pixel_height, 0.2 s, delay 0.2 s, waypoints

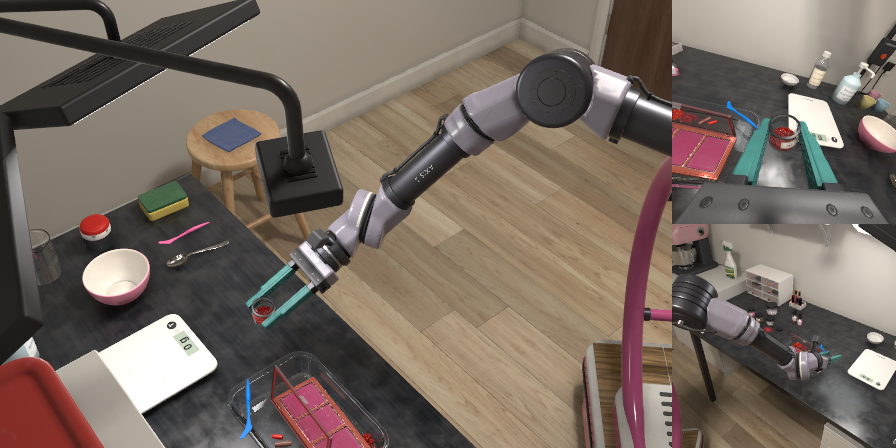R -172 1053 936, -77 41 -49, -59 -17 79, 38. Camera 1199, -3 67 74, 100 4 0

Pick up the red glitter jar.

R246332147542478532494
